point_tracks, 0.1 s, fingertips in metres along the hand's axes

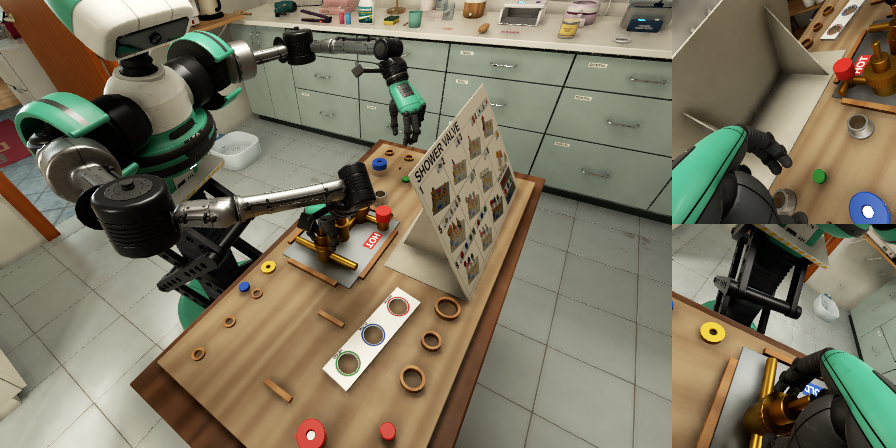R -28 36 732, 9 72 68, -66 -48 59, 40, tips 15 19 124, 24 73 126, 7 73 125, -10 41 66, -22 39 60. L 183 -244 898, 9 72 69, -42 -60 68, 47, tips 15 -15 124, 23 -77 125, 6 -78 125, -10 -40 66, -21 -39 59. Base. Camera 604, -8 -72 -69
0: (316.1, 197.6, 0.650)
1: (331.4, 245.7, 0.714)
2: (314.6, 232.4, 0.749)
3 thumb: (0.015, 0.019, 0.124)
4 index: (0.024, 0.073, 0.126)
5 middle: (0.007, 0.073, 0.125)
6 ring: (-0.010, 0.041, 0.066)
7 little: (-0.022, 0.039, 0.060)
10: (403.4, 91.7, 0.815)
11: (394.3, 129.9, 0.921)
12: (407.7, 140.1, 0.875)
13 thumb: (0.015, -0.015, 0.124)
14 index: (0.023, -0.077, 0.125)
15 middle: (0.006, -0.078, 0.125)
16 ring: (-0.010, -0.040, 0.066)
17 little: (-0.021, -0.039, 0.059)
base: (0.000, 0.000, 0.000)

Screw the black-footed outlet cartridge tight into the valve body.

0: (315.8, 197.9, 0.649)
1: (325.4, 245.9, 0.716)
2: (319.7, 232.6, 0.748)
3 thumb: (0.016, 0.022, 0.124)
4 index: (0.024, 0.071, 0.125)
5 middle: (0.006, 0.073, 0.125)
6 ring: (-0.010, 0.041, 0.065)
7 little: (-0.021, 0.039, 0.059)
10: (403.3, 91.7, 0.815)
11: (394.3, 129.9, 0.921)
12: (407.7, 140.1, 0.875)
13 thumb: (0.016, -0.015, 0.124)
